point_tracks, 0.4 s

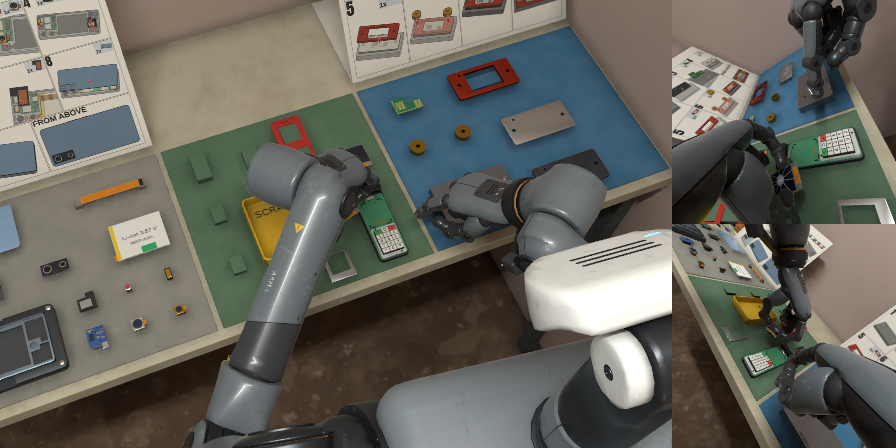R 177 14 1153, -3 47 88, -75 -59 29, 0, tips 35 77 94, 30 110 121, 6 40 65, -13 38 59. L 11 -25 1210, -2 47 88, -67 65 -36, 14, tips 17 -25 108, 26 -67 109, 6 -44 64, -13 -42 57. Base. Camera 1087, 2 -48 -88
0: (475.8, 189.3, 1.047)
1: (465.8, 236.8, 1.150)
2: (454.6, 228.4, 1.156)
3: (0.035, 0.077, 0.094)
4: (0.030, 0.110, 0.121)
5: (0.006, 0.040, 0.065)
6: (-0.013, 0.038, 0.059)
10: (344.9, 162.5, 1.104)
11: (334.4, 213.2, 1.204)
12: (349.8, 198.5, 1.216)
13: (0.017, -0.025, 0.108)
14: (0.026, -0.067, 0.109)
15: (0.006, -0.044, 0.064)
16: (-0.013, -0.042, 0.057)
base: (0.000, 0.000, 0.000)

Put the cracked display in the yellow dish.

4: (0.029, 0.110, 0.121)
5: (0.006, 0.040, 0.064)
10: (310.2, 166.0, 1.100)
11: (307.0, 214.6, 1.201)
12: (313.1, 204.0, 1.210)
13: (0.017, -0.030, 0.105)
14: (0.025, -0.059, 0.106)
15: (0.006, -0.045, 0.063)
16: (-0.013, -0.042, 0.056)
